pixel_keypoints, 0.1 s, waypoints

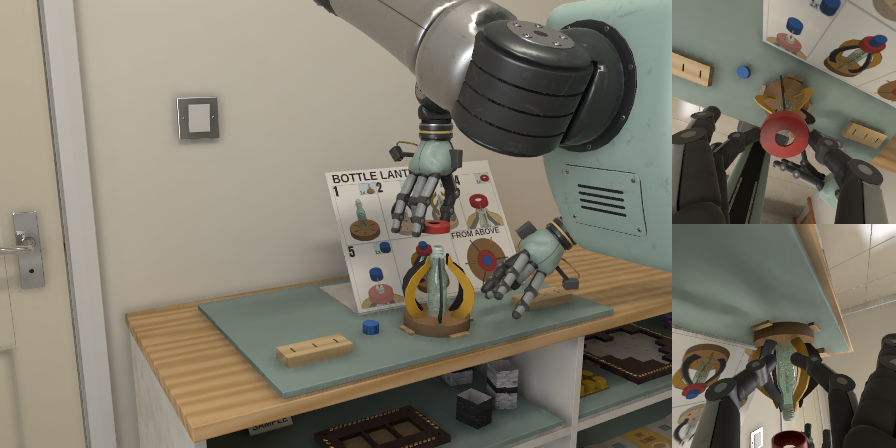R 289 121 1174, -75 64 17, -4 22 -98, 15, tips 0 -17 145, 23 102 129, 0 15 147, -23 101 131. L 177 -7 1154, 0 98 22, 71 -16 69, 52, tips 0 36 145, 23 -78 145, 0 -33 146, -23 -78 145. Base. Camera 458, -1 -98 -22

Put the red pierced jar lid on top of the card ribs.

R704534500651591503654601498t500500500m500501499r500503497 L602411502609504498591512506t500475493i500499500m500537486r500500500 B500500500
